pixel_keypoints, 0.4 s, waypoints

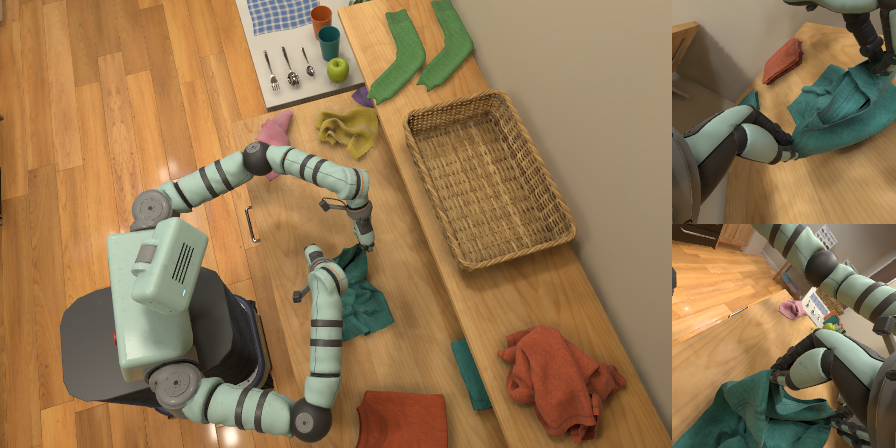R -56 104 1258, 1 33 95, -30 -90 31, 0, tips 13 31 105, 18 41 105, 5 39 106. L 73 55 1278, 3 36 93, -42 -84 34, 0, tips 13 -31 106, 19 -42 106, 6 -41 106. Base. Camera 2130, -4 -38 -93

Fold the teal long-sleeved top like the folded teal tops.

R468509518473540513472529515t502524490i498484492m499491495 L520480516519505512522515511t502472488i497517492m498509495 B500500500
